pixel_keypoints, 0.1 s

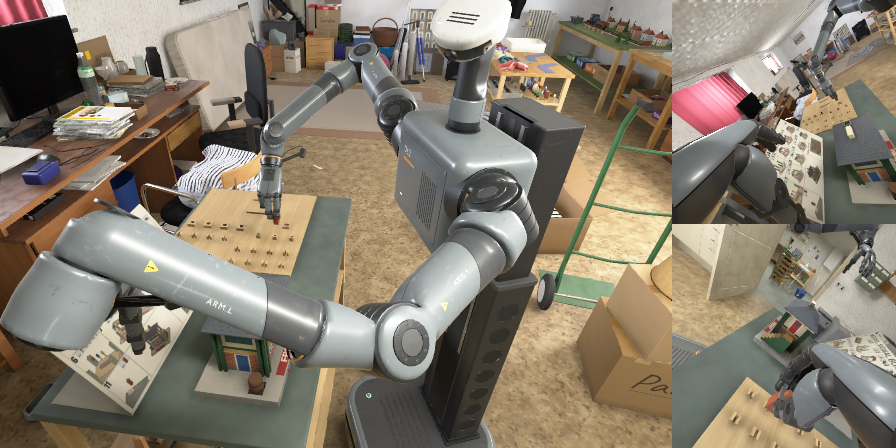R -180 -34 1201, 1 83 55, -10 55 -83, 11, tips 16 34 123, 25 61 124, 6 61 124, -13 42 57. L -287 119 572, -11 66 75, 34 73 -59, 96, tips 17 13 122, 29 -106 123, 6 -107 125, -18 -107 121. Base. Camera 829, 1 -82 -57

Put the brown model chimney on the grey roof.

R432431454437484453436490459t502516495i499491497m500492497r500499500 L274549500 B500500500
